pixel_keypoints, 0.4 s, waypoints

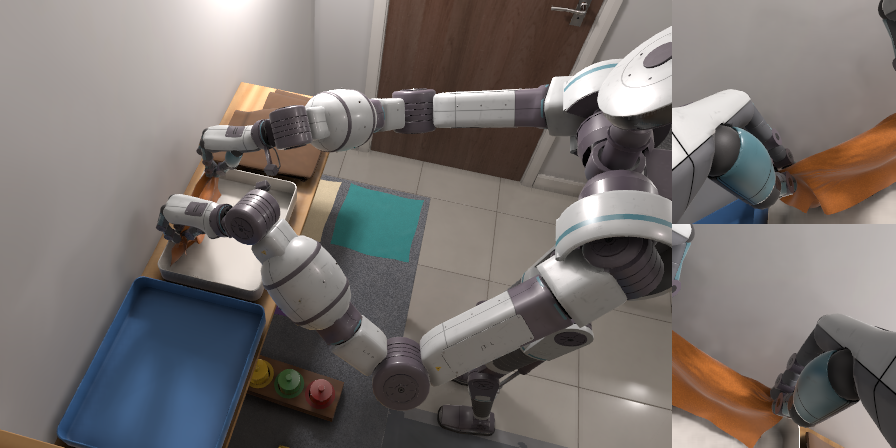R -294 -130 1386, -41 48 77, -89 -42 -21, 0, tips 20 46 154, 30 58 154, 6 58 153. L -341 17 1278, -39 43 81, 89 41 21, 0, tips 21 -43 153, 31 -60 154, 6 -58 153. Base. Camera 1522, 4 -58 -82

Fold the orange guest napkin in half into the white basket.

R403387512392431511384425511t505533486i498482492m501492495 L370488513361525511353519511t504469488i497520491m501507496 B500500500
